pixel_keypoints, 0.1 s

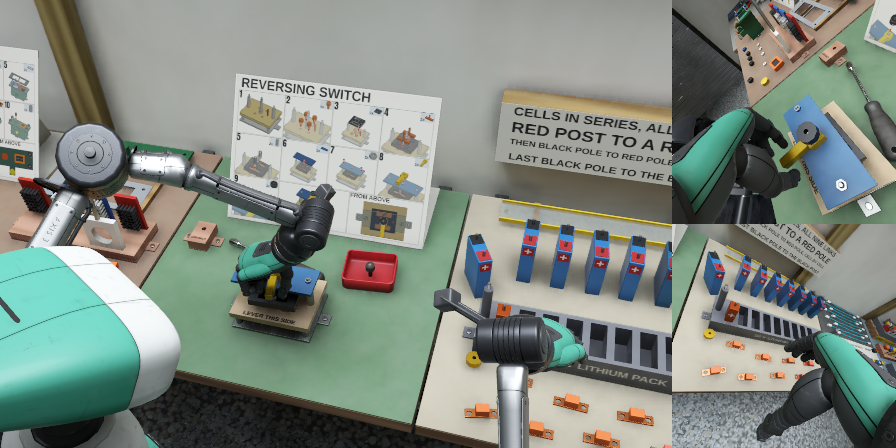R 262 205 1008, 5 72 69, 68 -53 50, 96, tips 15 -12 123, 21 106 124, 4 106 125, -13 107 122, -28 104 102. L -116 113 1283, 5 72 69, 95 17 -26, 19, tips 16 -23 125, 15 -71 126, 7 -44 74, -10 -40 66, -21 -39 60. Base. Camera 1926, -5 -72 -69

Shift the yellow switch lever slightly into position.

R703641500 L423523500442600500423593499t499498500i500503500m500500500r500500499l500500500 B500500500
